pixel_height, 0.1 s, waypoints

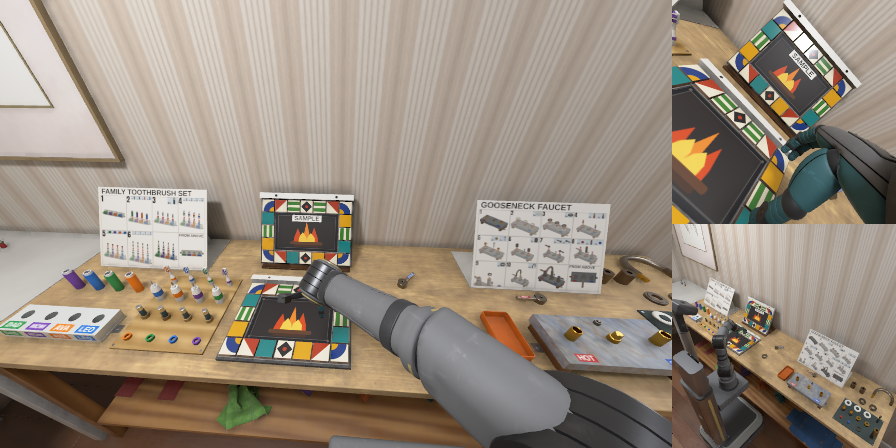R -31 484 374, -1 100 1, 7 0 100, 70, tips 13 -2 104, 18 81 105, 3 80 105. Base. Camera 615, 0 55 83, 100 0 0

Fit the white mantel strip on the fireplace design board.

R330306145500499499499t500500500i500500500m500500500 B500501500
